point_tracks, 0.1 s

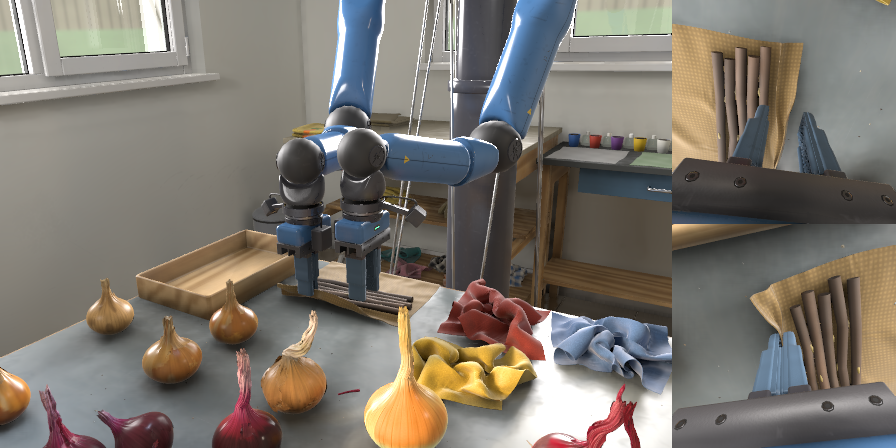R -49 110 1022, 4 95 31, 55 -28 79, 2. L 46 104 960, 3 95 31, -54 28 -80, 33. Base. Camera 452, -3 -95 -31
0: (303.1, 220.5, 0.985)
1: (303.1, 288.2, 1.014)
2: (310.6, 283.5, 1.031)
10: (361.8, 216.7, 0.922)
11: (354.9, 292.5, 0.938)
12: (371.1, 280.6, 0.981)
base: (0.000, 0.000, 0.000)

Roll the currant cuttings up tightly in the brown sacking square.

0: (303.2, 220.4, 0.985)
1: (303.0, 288.2, 1.013)
2: (310.7, 283.4, 1.031)
10: (361.7, 221.7, 0.925)
11: (355.0, 297.2, 0.941)
12: (370.7, 285.0, 0.984)
